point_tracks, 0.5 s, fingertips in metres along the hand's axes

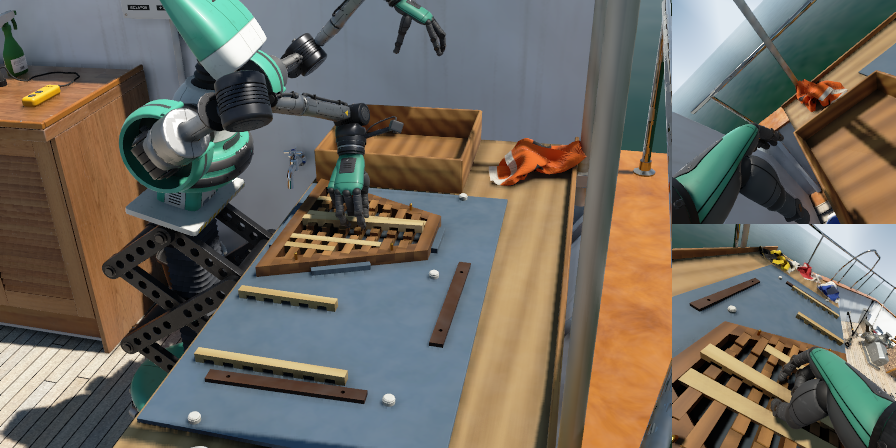R 57 -13 1636, 21 87 44, -29 48 -82, 9, tips 16 29 124, 21 71 125, 6 34 76, -13 70 122, -19 33 63. L 219 -464 2027, 5 88 48, -95 -11 30, 96, tips 15 12 123, 21 -106 124, 4 -106 125, -12 -107 122, -28 -104 102. Base. Camera 1677, -6 -88 -48
0: (350.4, 166.4, 1.583)
1: (363.3, 213.7, 1.648)
2: (359.7, 220.1, 1.624)
3 thumb: (0.016, 0.029, 0.124)
4 index: (0.021, 0.071, 0.125)
5 middle: (0.006, 0.034, 0.076)
6 ring: (-0.013, 0.070, 0.122)
7 little: (-0.019, 0.033, 0.063)
10: (417.0, 3.6, 1.969)
11: (396.1, 48.4, 2.044)
12: (438.6, 50.0, 2.009)
13 thumb: (0.015, 0.012, 0.123)
14 index: (0.021, -0.106, 0.124)
15 middle: (0.004, -0.106, 0.125)
16 ring: (-0.012, -0.107, 0.122)
17 little: (-0.028, -0.104, 0.102)
base: (0.000, 0.000, 0.000)

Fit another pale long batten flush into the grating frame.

0: (351.9, 161.2, 1.576)
1: (364.6, 209.2, 1.640)
2: (361.3, 215.1, 1.617)
3 thumb: (0.015, 0.030, 0.124)
4 index: (0.021, 0.069, 0.125)
6 ring: (-0.013, 0.069, 0.121)
10: (417.0, 3.6, 1.969)
11: (396.0, 48.4, 2.044)
12: (438.6, 50.0, 2.009)
